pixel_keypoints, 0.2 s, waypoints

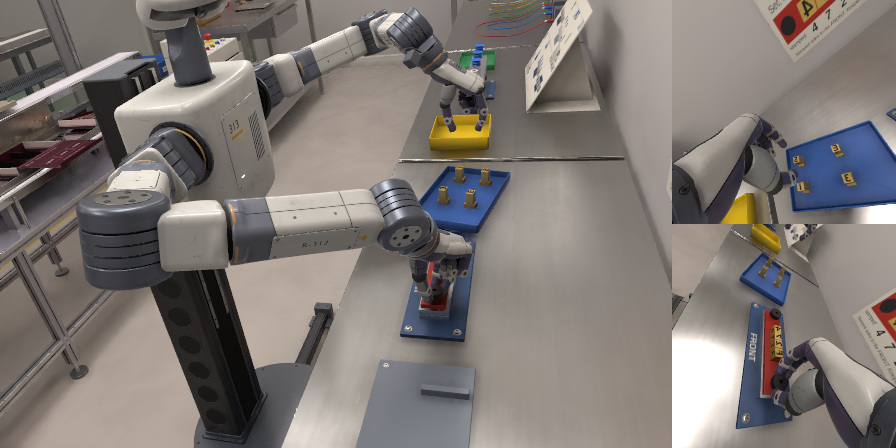R 156 101 883, 12 85 52, 65 -46 60, 20, tips 14 28 124, 23 63 125, 6 63 126, -10 42 56, -22 42 51. L 270 -205 1163, 14 85 51, -95 -2 31, 22, tips 15 -21 124, 15 -73 125, 6 -43 74, -10 -40 66, -21 -39 60. Base. Camera 612, -14 -85 -51

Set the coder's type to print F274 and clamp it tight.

R593499499591599507603590490t501513496i499493498m500491496r500499501l500500500 L626268499619352499637352501t500501500i500500499m500500500r500500499l500500499 B500500500
